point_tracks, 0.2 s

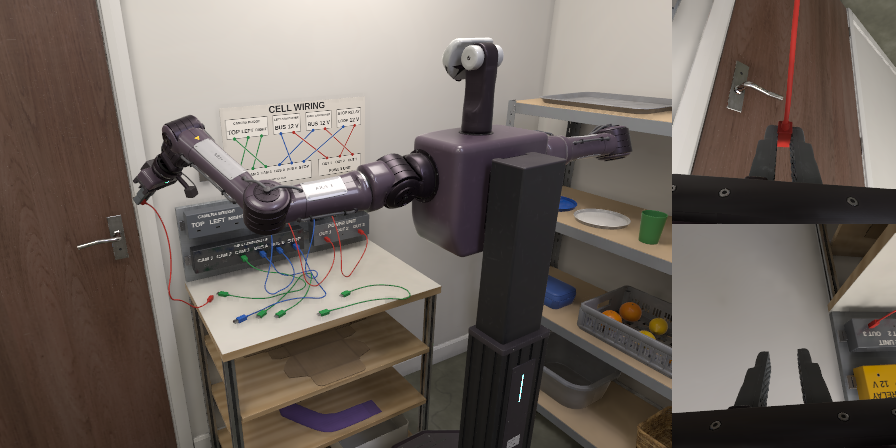R 447 -84 1790, -49 40 78, -76 25 -60, 26. L -514 -68 1261, -67 53 52, -40 34 -85, 12. Base. Camera 792, -2 -93 -36
0: (476.9, 185.9, 1.696)
1: (457.6, 199.3, 1.803)
2: (450.2, 202.0, 1.776)
10: (162.3, 170.7, 1.198)
11: (136.0, 199.0, 1.248)
12: (145.0, 195.5, 1.275)
base: (0.000, 0.000, 0.000)

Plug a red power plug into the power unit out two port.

10: (164.8, 164.6, 1.199)
11: (139.8, 191.6, 1.255)
12: (145.5, 189.5, 1.272)
